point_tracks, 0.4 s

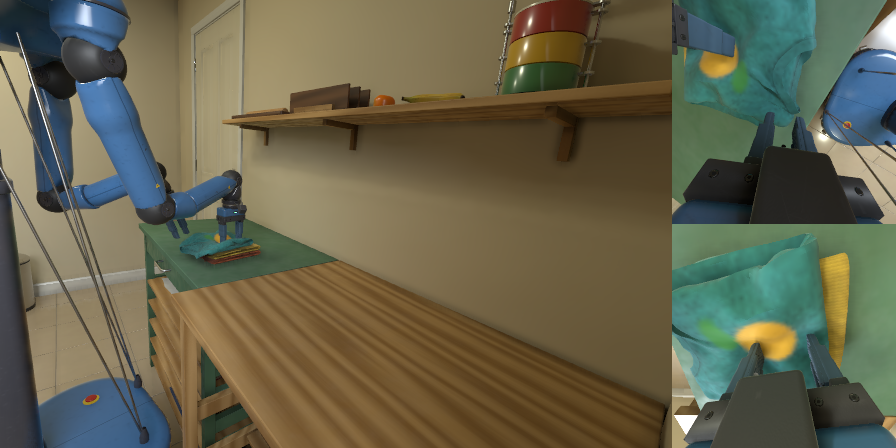R -402 56 1199, -8 97 22, 58 -14 80, 60. L -555 31 1117, 22 90 37, -56 43 -71, 27. Base. Camera 397, 8 -98 -21
0: (230.3, 206.8, 1.172)
1: (221.0, 239.5, 1.166)
2: (238.7, 235.9, 1.231)
10: (165.7, 200.5, 1.073)
11: (173.6, 234.7, 1.101)
12: (185.6, 228.9, 1.134)
base: (0.000, 0.000, 0.000)

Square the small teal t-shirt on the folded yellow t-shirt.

0: (230.5, 207.4, 1.172)
1: (221.4, 240.0, 1.168)
2: (239.0, 236.3, 1.232)
10: (169.1, 192.9, 1.077)
11: (177.3, 227.1, 1.106)
12: (189.1, 221.3, 1.139)
